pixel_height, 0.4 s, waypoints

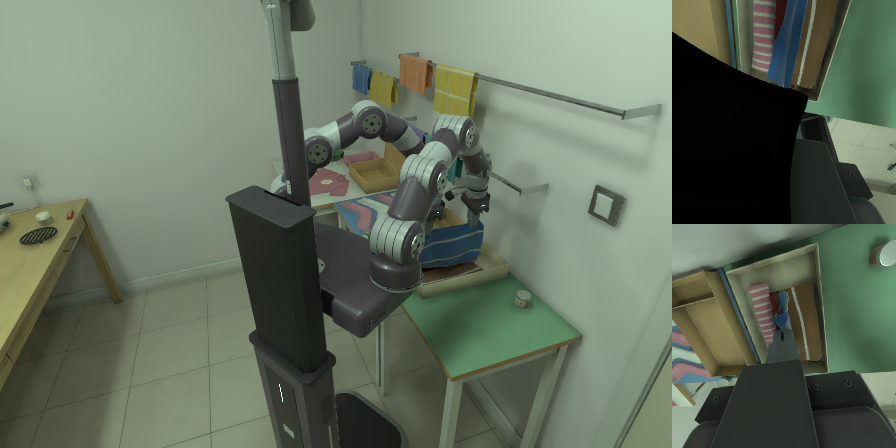R 430 708 1174, 8 98 16, 25 13 -96, 2. L 259 702 1125, -4 99 12, 24 12 -96, 2. Base. Camera 927, -3 50 86, 100 6 0

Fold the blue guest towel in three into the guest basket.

R473223215499500500501 L426232222499500500501 B500500500
